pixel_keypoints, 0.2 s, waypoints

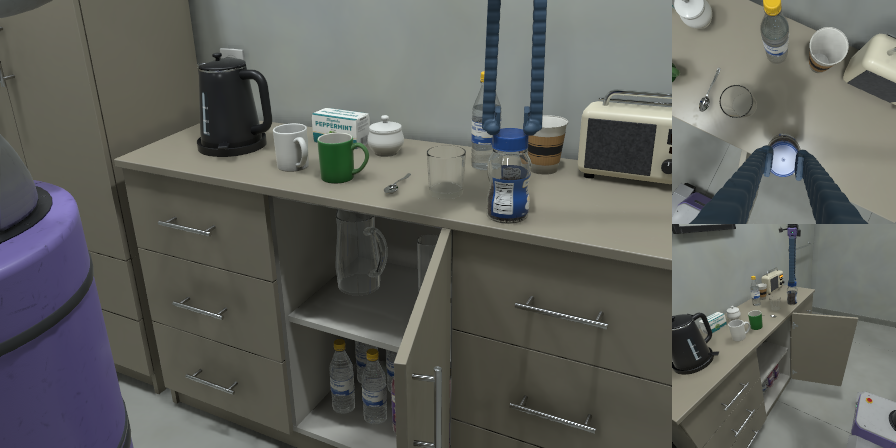R 321 -189 1308, 6 90 43, 97 4 -23, 40. Camera 1386, -6 -91 -42

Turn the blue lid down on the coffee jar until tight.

R675269510657363513686367505
